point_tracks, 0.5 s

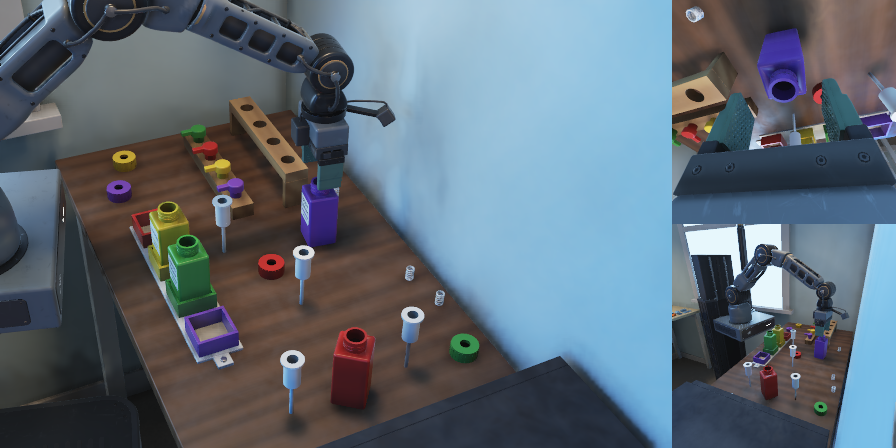R -24 -92 1445, -4 79 62, 32 59 -74, 70. Base. Camera 1728, 5 -79 -62
0: (322.9, 102.1, 1.371)
1: (311.9, 151.6, 1.478)
2: (329.3, 182.1, 1.412)
base: (0.000, 0.000, 0.000)

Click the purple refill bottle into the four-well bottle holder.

0: (321.6, 109.9, 1.380)
1: (310.9, 158.7, 1.487)
2: (328.2, 189.2, 1.420)
